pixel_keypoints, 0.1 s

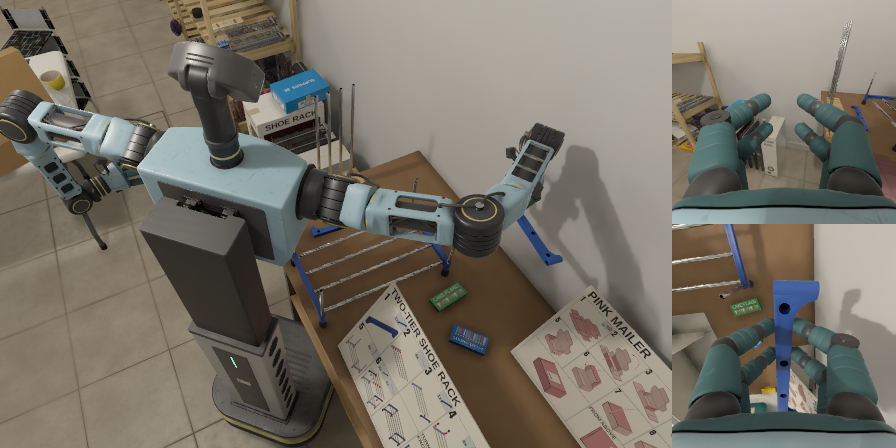R 456 -50 1204, 0 59 81, 95 -25 18, 11, tips 18 -14 130, 19 14 131, -19 13 131, -19 -15 130. L -555 -188 1383, 76 -54 37, 66 61 -44, 26, tips 19 21 131, 19 -21 131, -19 -21 131, -19 21 131. Base. Camera 1273, -1 -59 -81

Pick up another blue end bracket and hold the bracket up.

R690422500672471501678468499t500520491i500470483m500471483r500528484 L275434500315409501310398499t500500500i500500500m500500500r500500500 B499501496
